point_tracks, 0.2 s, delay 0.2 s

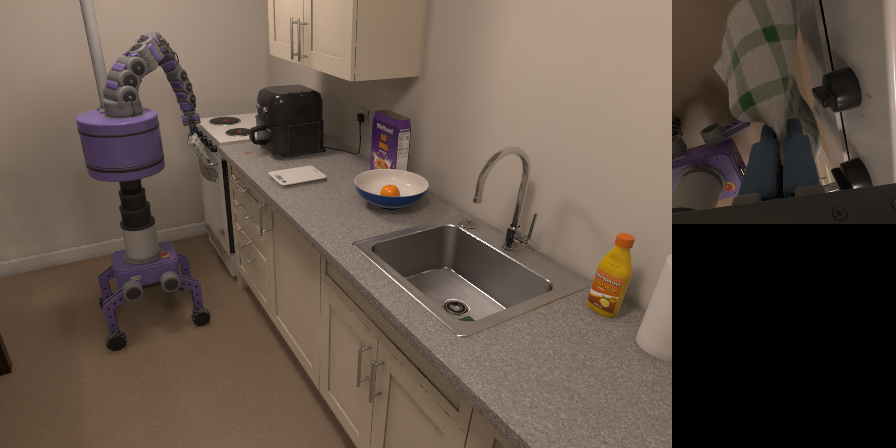R -816 -509 2710, 7 87 49, 92 -25 31, 8. Base. Camera 1674, 2 -89 -45
0: (189.1, 114.5, 2.652)
1: (191.3, 135.4, 2.706)
2: (196.2, 134.4, 2.715)
base: (0.000, 0.000, 0.000)

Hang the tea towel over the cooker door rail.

0: (185.7, 123.5, 2.662)
1: (186.3, 144.2, 2.712)
2: (190.7, 143.6, 2.722)
